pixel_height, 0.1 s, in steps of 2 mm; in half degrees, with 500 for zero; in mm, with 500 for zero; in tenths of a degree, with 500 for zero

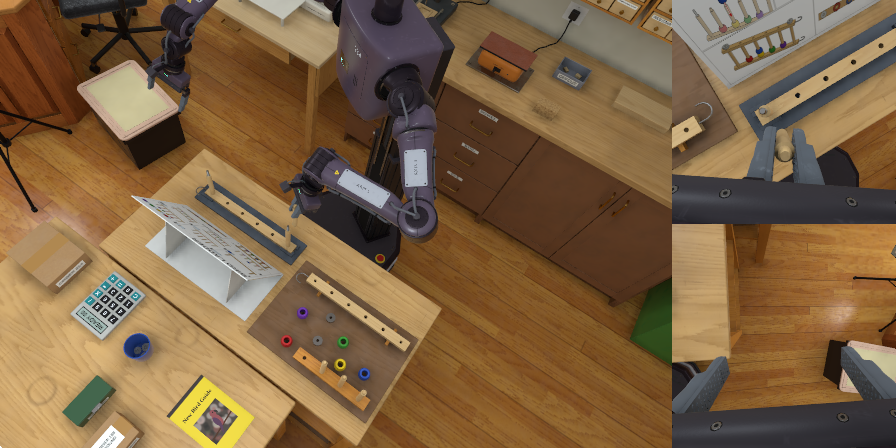R -439 1214 1084, -33 94 -10, -83 -24 51, 110. L -12 1271 713, -33 94 -11, -33 0 94, 15. Base. Camera 2326, 8 88 47, 100 -9 0

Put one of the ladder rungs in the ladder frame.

R165095556 L286205522500506500485 B500500500
